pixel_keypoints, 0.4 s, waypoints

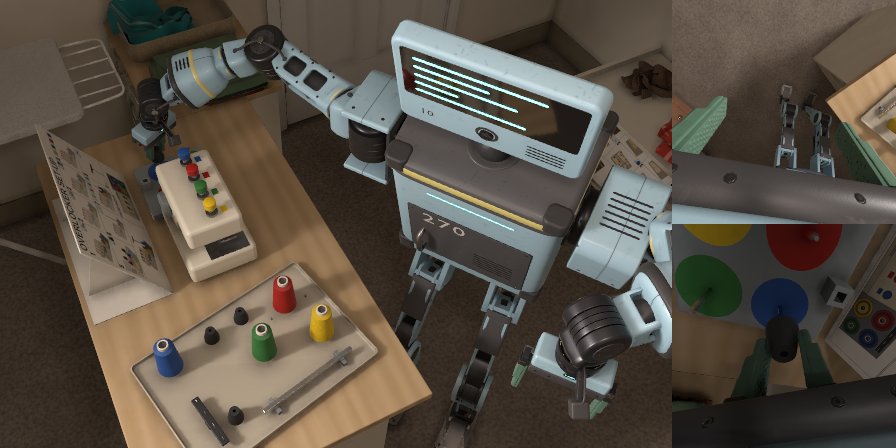R -471 -191 1817, -19 51 84, -55 65 -52, 29. L 343 266 1093, -2 61 79, -90 -36 25, 110. Base. Camera 1430, 1 -61 -79

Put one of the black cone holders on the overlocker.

R318348502325384501315398503 L738699500676726500756777500 B499500500
